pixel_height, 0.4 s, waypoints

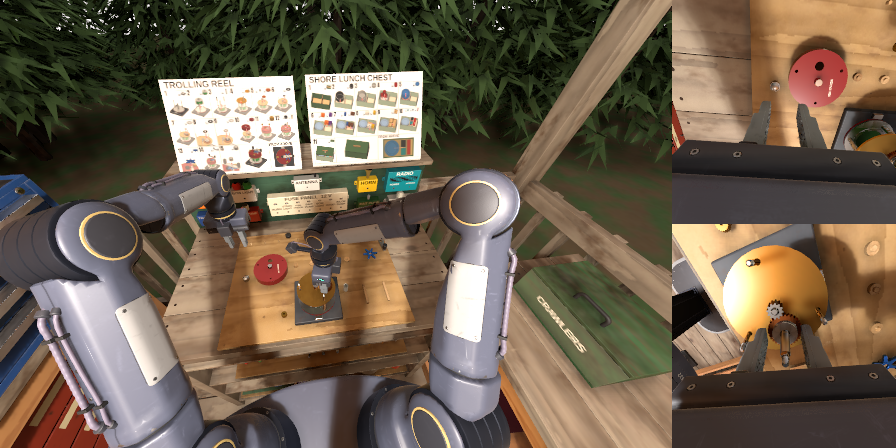R -31 602 359, 0 100 0, 13 0 99, 38. L -308 539 462, 0 100 0, 99 0 14, 30. Base. Camera 723, 0 70 71, 100 0 0

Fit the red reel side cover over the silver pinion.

R328259209500510500500 L260252122500500501500 B500500500
